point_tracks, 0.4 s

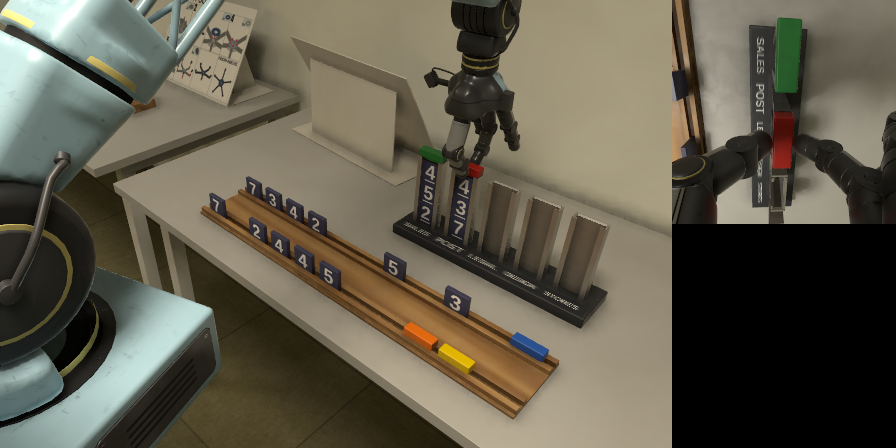R 245 -115 1025, 6 79 62, 69 -47 54, 20, tips 0 -23 175, 30 103 173, 0 19 177, -30 105 172. Camera 678, 0 -83 -56
0: (475.2, 99.7, 0.952)
1: (462.6, 164.6, 1.015)
2: (474.8, 155.7, 1.036)
3: (0.000, -0.023, 0.175)
4: (0.030, 0.103, 0.173)
5: (0.000, 0.019, 0.177)
6: (-0.030, 0.105, 0.172)

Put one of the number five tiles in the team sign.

0: (475.1, 99.8, 0.952)
1: (460.3, 166.4, 1.011)
2: (476.9, 154.2, 1.040)
3: (0.000, -0.030, 0.176)
4: (0.030, 0.119, 0.162)
5: (0.000, 0.027, 0.178)
6: (-0.030, 0.123, 0.158)
